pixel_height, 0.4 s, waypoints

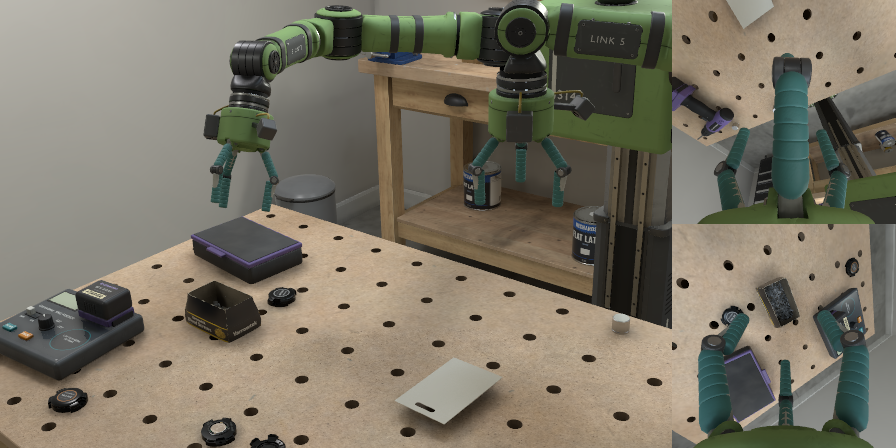R -191 490 1238, -19 87 -45, -47 -48 -74, 84. L 219 441 1074, 0 100 0, -73 0 68, 102. Camera 676, -3 40 92, 100 7 0

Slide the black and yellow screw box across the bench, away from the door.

R204221166485537496499 L518196235
